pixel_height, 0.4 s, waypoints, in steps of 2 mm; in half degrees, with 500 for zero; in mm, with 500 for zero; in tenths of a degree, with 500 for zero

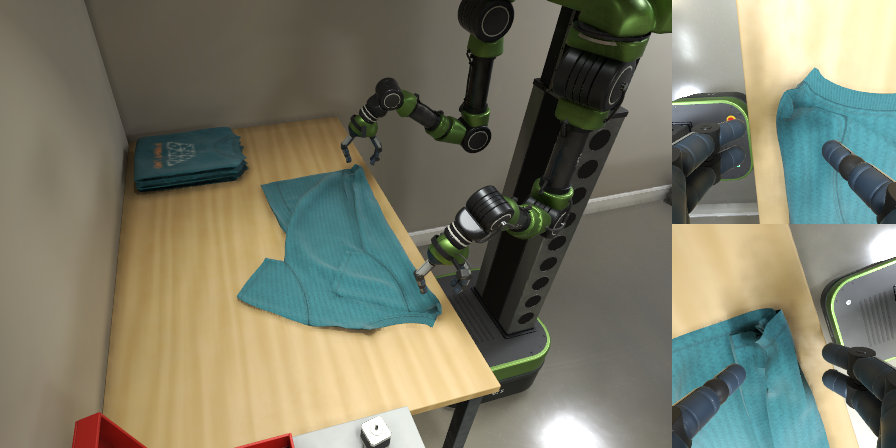R 90 824 1323, -2 100 -1, 100 2 0, 60, tips 0 -39 146, 12 38 147, -12 38 147. L 253 825 763, -1 100 -1, -99 -1 -15, 60, tips 0 39 145, 12 -38 146, -12 -38 146. Base. Camera 1716, 1 64 77, 100 -1 0

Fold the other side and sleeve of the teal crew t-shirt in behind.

R347149466501500498501t500500500i500500500m500500500 L424277466501500499501t500500500i500500500m500500500 B500500500
